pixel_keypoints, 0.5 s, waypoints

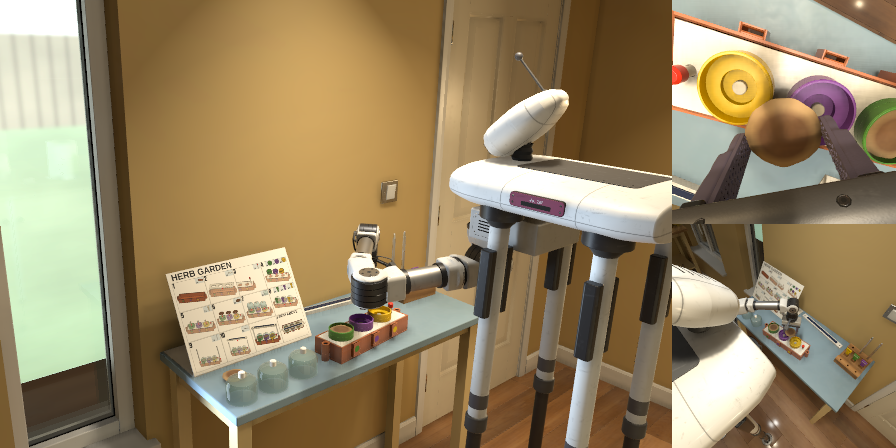R 93 246 1958, -3 96 28, -21 26 -94, 67. Base. Camera 900, 3 -96 -28

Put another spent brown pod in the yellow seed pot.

R545563518544608515541621520 B500500500
